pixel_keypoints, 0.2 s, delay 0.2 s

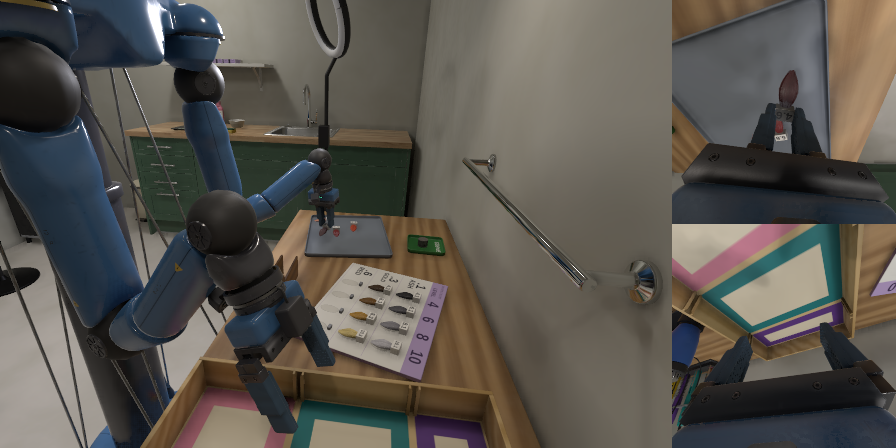R -38 200 422, 40 90 19, 40 -35 85, 94. L -33 -5 1187, 8 88 47, -91 -13 40, 25. Base. Camera 540, 2 -92 -39

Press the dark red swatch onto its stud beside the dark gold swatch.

R426616500 L497466409499515413503520405 B500500500
